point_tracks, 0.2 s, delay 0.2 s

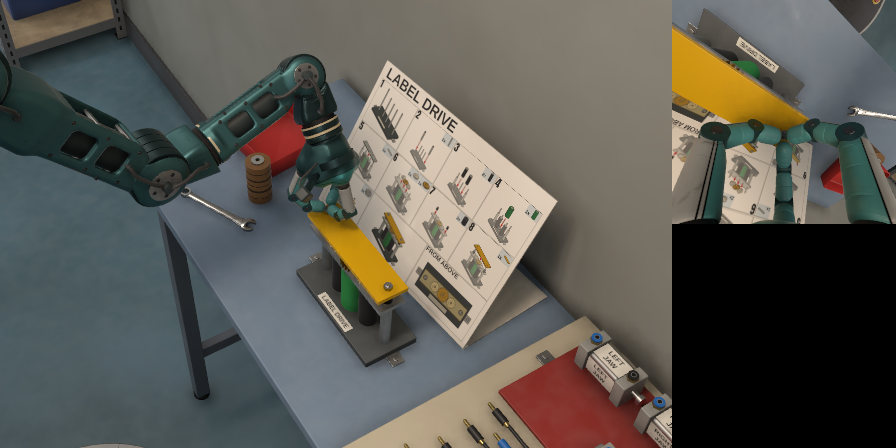R -13 -24 1521, -1 67 74, -60 -60 54, 9, tips 0 -13 136, 11 6 137, -11 7 138. Base. Camera 1263, 1 -68 -74
0: (327.1, 155.8, 1.432)
1: (332.2, 213.9, 1.513)
2: (321.7, 203.5, 1.529)
3: (0.000, -0.013, 0.136)
4: (0.011, 0.006, 0.137)
5: (-0.011, 0.007, 0.138)
base: (0.000, 0.000, 0.000)

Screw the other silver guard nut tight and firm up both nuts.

0: (326.4, 158.7, 1.437)
1: (335.4, 211.6, 1.525)
2: (317.3, 211.6, 1.525)
4: (0.011, 0.007, 0.137)
5: (-0.012, 0.007, 0.137)
